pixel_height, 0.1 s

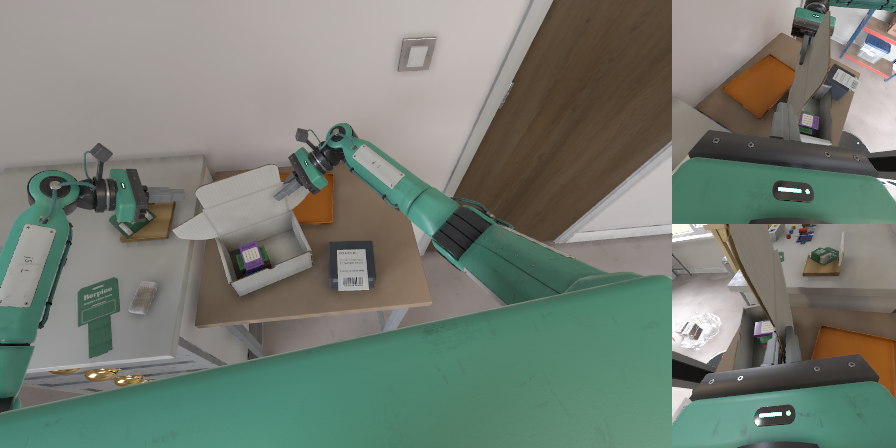R -145 643 499, -80 46 -39, -43 2 90, 6. L -352 569 439, 73 54 42, 50 -1 -87, 0. Base. Head -11 57. Camera 837, 0 84 54, 100 0 0

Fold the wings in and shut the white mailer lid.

R278193193500500501494 L173204233500487501500 B500500500 E500500
